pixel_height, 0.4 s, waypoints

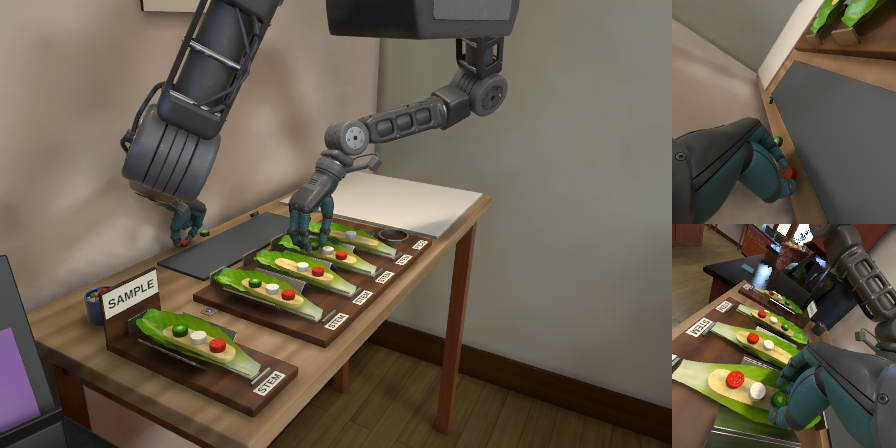R -39 426 980, -1 100 0, -71 -1 -71, 29, tips 16 22 125, 24 66 126, 6 66 125, -10 41 60. L -326 464 1065, -29 94 17, -50 1 -87, 8, tips 15 -30 124, 15 -62 126, 7 -44 71, -10 -40 62. Base. Camera 479, 1 37 93, 100 -2 0

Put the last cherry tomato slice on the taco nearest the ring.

R312235066500500500501t499503500i500504500m501504500r500500505 L183240013499500500492t501494499i501506498m500500497r500499498 B500500500
